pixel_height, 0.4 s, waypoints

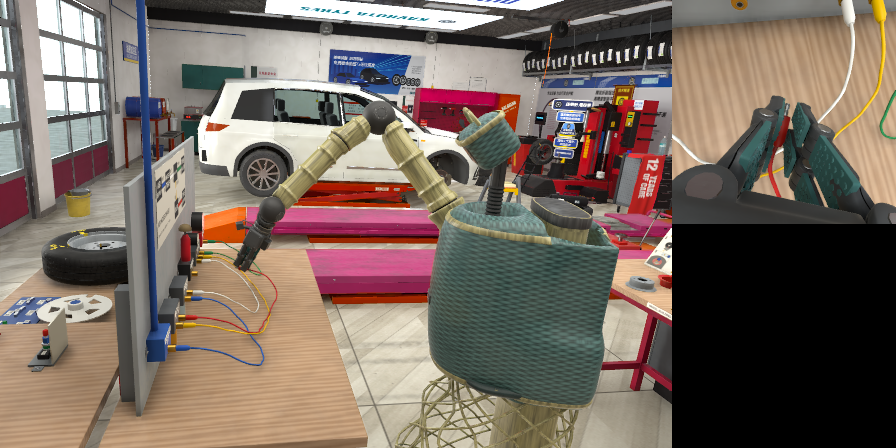R -291 582 1577, -44 89 13, 27 0 96, 12. Base. Camera 725, 2 26 97, 100 -6 0

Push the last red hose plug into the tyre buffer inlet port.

R225266138499461500488 B500500500
